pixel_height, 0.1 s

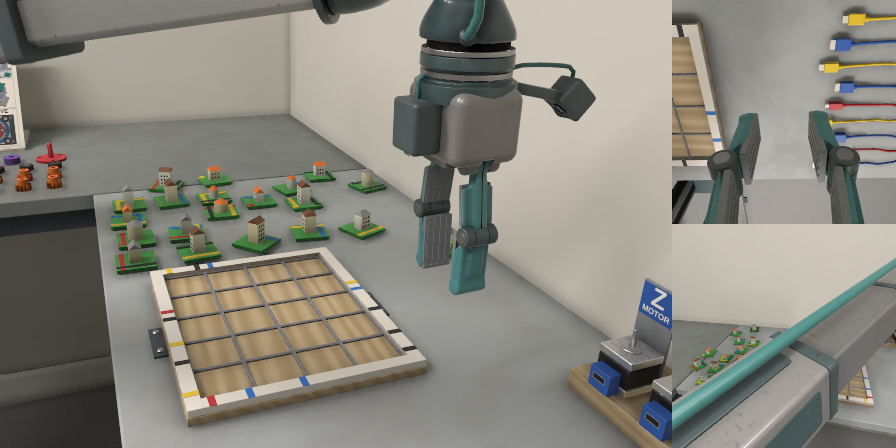R 92 209 443, 1 100 0, 39 0 -92, 36. Base. Camera 404, 1 38 93, 100 -2 0

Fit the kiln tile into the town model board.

R428232185500497499500 B500500500
